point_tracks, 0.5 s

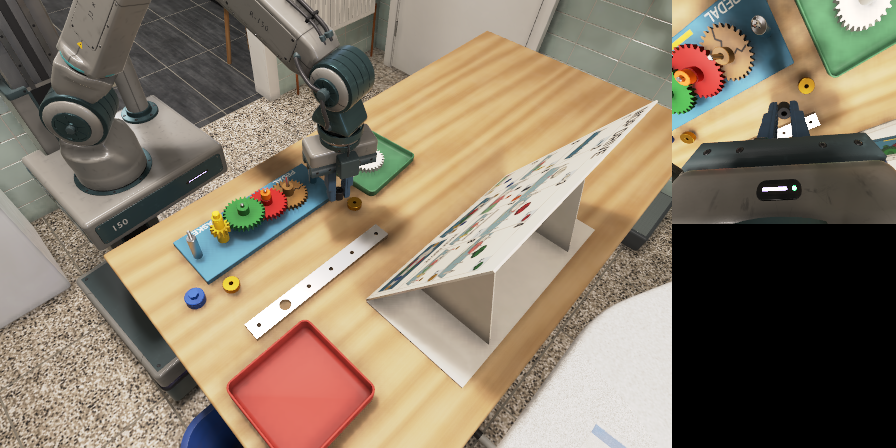R 4 -58 744, -2 61 79, 93 -27 23, 16. Base. Camera 617, 1 -63 -78
0: (339.1, 137.8, 0.650)
1: (327.9, 192.9, 0.740)
2: (346.8, 187.7, 0.748)
base: (0.000, 0.000, 0.000)

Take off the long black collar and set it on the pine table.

0: (351.6, 159.3, 0.670)
1: (343.8, 209.3, 0.763)
2: (354.2, 206.3, 0.767)
